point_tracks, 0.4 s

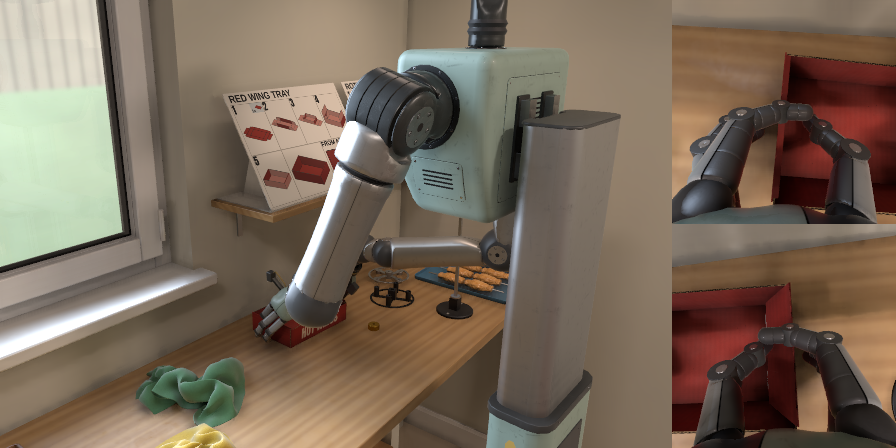R -35 211 1665, -45 64 62, 66 -23 72, 23, tips 0 -21 146, 23 -14 125, 0 19 147, -23 29 147. L -162 262 1525, -47 63 61, 65 -23 73, 59, tips 0 31 145, 23 17 124, 0 -46 147, -23 -31 147. Base. Camera 757, 0 -95 -31
0: (342.0, 273.1, 1.591)
1: (317.3, 300.8, 1.650)
2: (327.6, 295.8, 1.681)
3: (0.000, -0.021, 0.146)
4: (0.023, -0.014, 0.125)
5: (0.000, 0.019, 0.147)
6: (-0.023, 0.029, 0.147)
10: (292.0, 299.2, 1.452)
11: (282.8, 319.7, 1.554)
12: (260.6, 330.4, 1.497)
13: (0.000, 0.031, 0.145)
14: (0.023, 0.017, 0.124)
15: (0.000, -0.046, 0.147)
16: (-0.023, -0.031, 0.147)
base: (0.000, 0.000, 0.000)

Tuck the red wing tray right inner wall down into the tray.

0: (342.0, 273.9, 1.593)
1: (318.2, 301.1, 1.654)
2: (326.8, 296.9, 1.680)
3: (0.000, -0.013, 0.144)
4: (0.023, -0.015, 0.125)
6: (-0.023, 0.029, 0.146)
10: (292.0, 301.7, 1.453)
11: (283.0, 322.5, 1.555)
12: (260.8, 333.2, 1.498)
14: (0.023, 0.008, 0.130)
